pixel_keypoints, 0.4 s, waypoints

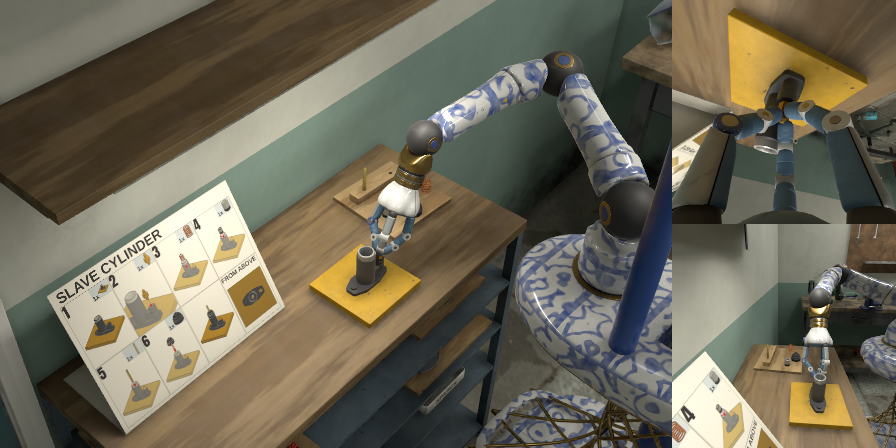R 96 50 1881, -34 89 31, 67 45 -58, 7, tips 0 -11 145, 13 2 146, -8 7 146. Camera 1381, 0 -74 -67

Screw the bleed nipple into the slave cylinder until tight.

R563459499543532501542536499t500501499i494502498m503496498
